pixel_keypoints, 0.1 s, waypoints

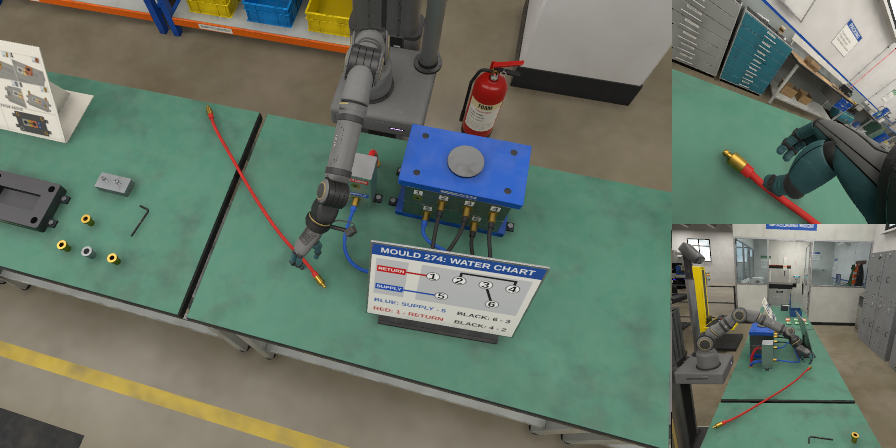R -69 95 1276, 8 54 84, -81 53 -26, 30, tips 13 18 104, 17 61 105, 4 61 105. Base. Camera 1268, -7 -40 -91

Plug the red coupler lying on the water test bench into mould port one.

R468521498483548499466566497t500500500m500500500 B500499500
